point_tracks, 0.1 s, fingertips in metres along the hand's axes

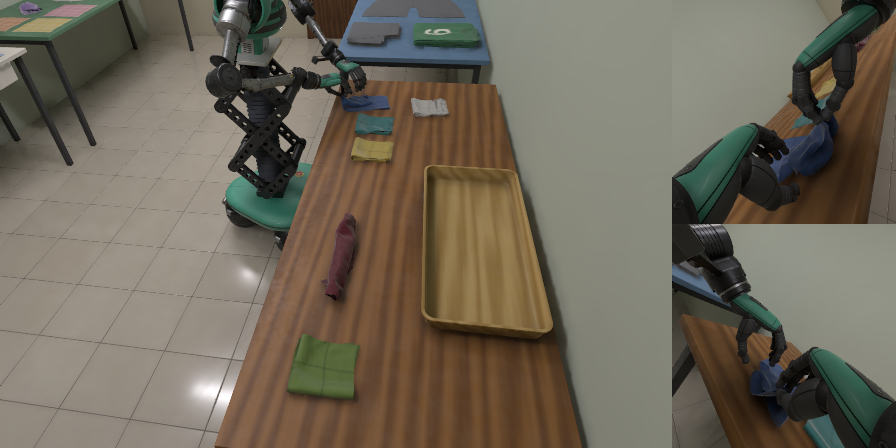R 20 -538 1875, 48 49 73, 76 -65 -6, 0, tips 15 44 121, 21 57 124, 4 57 124, -12 54 122, -28 55 109. L 78 -578 1949, 33 90 28, -52 -7 85, 43, tips 15 -18 124, 21 -76 125, 4 -76 125, -13 -76 122, -28 -78 110. Base. Camera 1680, -3 -75 -66
0: (325.6, 71.7, 1.788)
1: (338.1, 94.6, 1.876)
2: (341.8, 91.3, 1.875)
3 thumb: (0.015, 0.044, 0.121)
4 index: (0.021, 0.057, 0.124)
5 middle: (0.004, 0.057, 0.124)
6 ring: (-0.012, 0.054, 0.122)
7 little: (-0.028, 0.055, 0.109)
10: (344.0, 60.8, 1.916)
11: (349.1, 90.1, 1.976)
12: (357.2, 87.4, 1.923)
13 thumb: (0.015, -0.018, 0.124)
14 index: (0.021, -0.076, 0.125)
15 middle: (0.004, -0.076, 0.125)
16 ring: (-0.013, -0.076, 0.122)
17 little: (-0.028, -0.078, 0.110)
base: (0.000, 0.000, 0.000)

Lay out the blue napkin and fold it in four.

3 thumb: (0.017, 0.051, 0.118)
4 index: (0.020, 0.050, 0.122)
5 middle: (0.004, 0.056, 0.123)
7 little: (-0.028, 0.056, 0.109)
10: (342.7, 61.1, 1.917)
11: (347.1, 90.2, 1.982)
12: (356.1, 87.9, 1.930)
13 thumb: (0.015, -0.017, 0.124)
14 index: (0.021, -0.077, 0.125)
16 ring: (-0.013, -0.077, 0.122)
17 little: (-0.027, -0.079, 0.110)
